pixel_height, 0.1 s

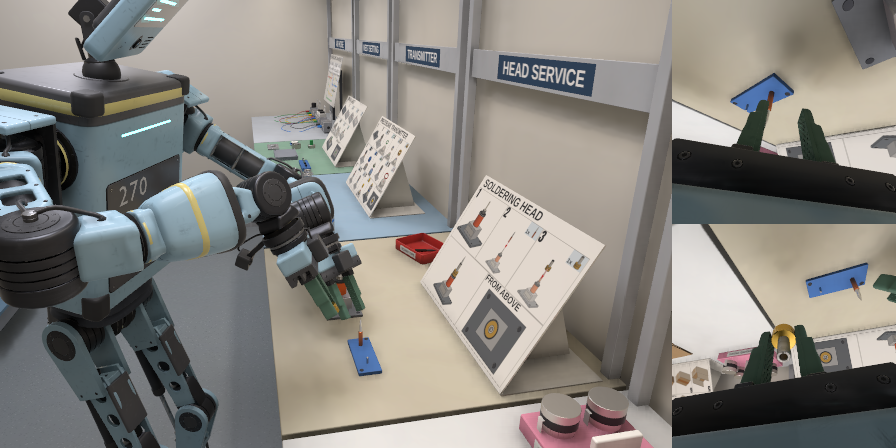R -23 424 733, 46 88 -8, -4 11 99, 25. L 17 525 894, 37 86 -35, 68 0 74, 35. Base. Camera 592, -1 36 93, 100 3 0

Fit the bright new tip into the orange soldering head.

R327305168500500500489 L347316060499503499500 B500500500
